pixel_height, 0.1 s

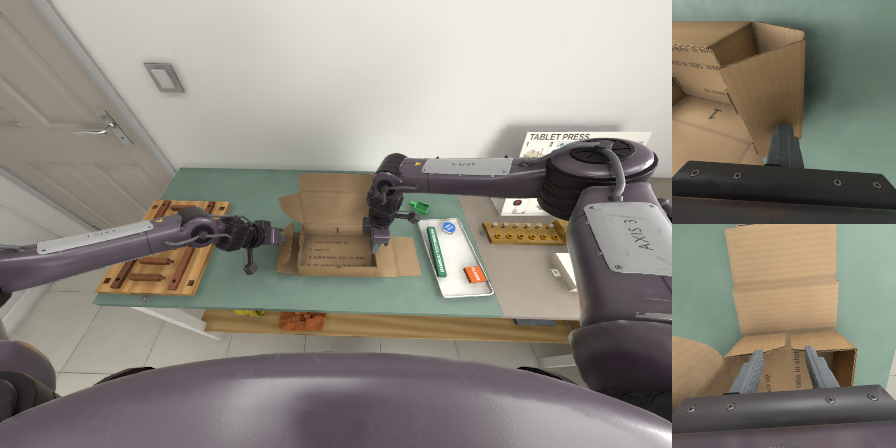R 122 613 370, 0 100 2, -1 2 -100, 51. L -174 613 382, 35 82 45, -94 31 17, 0. Base. Head 0 54. Camera 693, 0 81 58, 100 0 0

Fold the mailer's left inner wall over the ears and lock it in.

R373244066498500500503 L287235095502492515540 B500500500
